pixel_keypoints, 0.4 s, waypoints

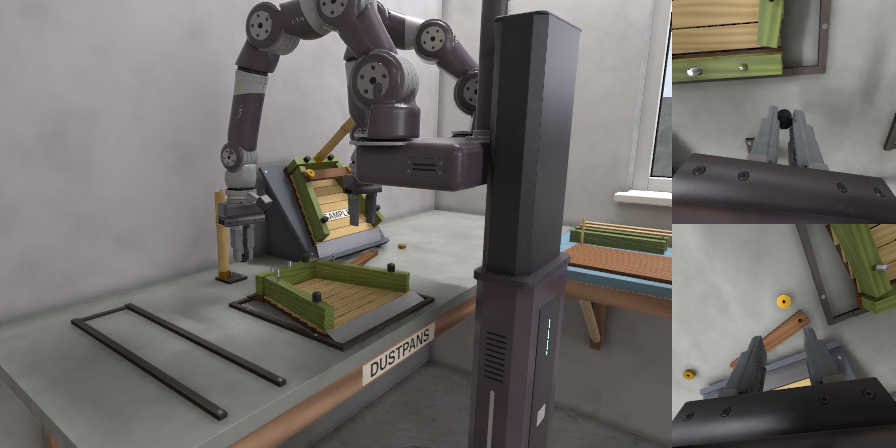R 70 -11 1258, 1 98 19, -81 12 -57, 44. L -214 69 1084, -1 98 21, -82 11 -56, 16. Base. Camera 388, 0 -98 -20

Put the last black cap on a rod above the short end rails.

R549413556554474560543478551 L431456493429534498437533489 B500500500
